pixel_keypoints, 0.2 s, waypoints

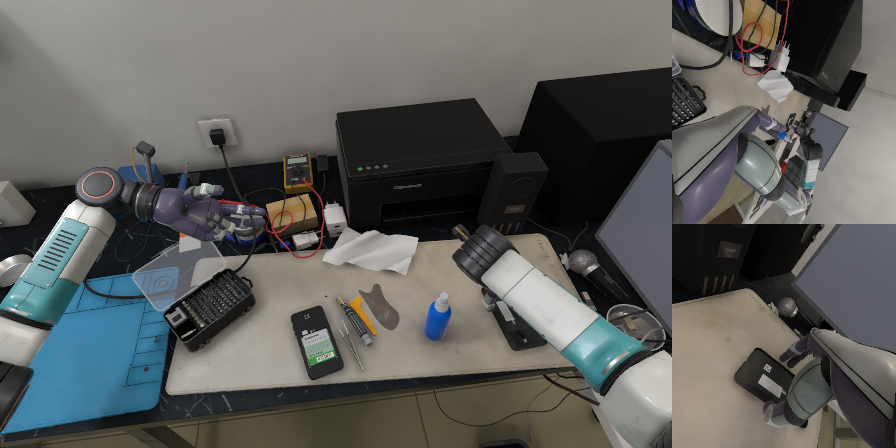R 331 147 725, 6 67 74, 98 -19 10, 62, tips 15 9 122, 24 86 123, 6 86 123, -9 31 78, -18 32 70. L -159 -32 627, 87 -4 -49, -47 -38 -80, 90, tips 15 5 122, 24 -99 121, 6 -100 123, -9 -31 78, -18 -32 70. Camera 687, -5 -67 -74

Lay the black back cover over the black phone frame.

R699567493659629495697617494t500501500i500500500m500500500r500500499l500501500 L353476500t500500500i500500500m500500500r500500499l500500501
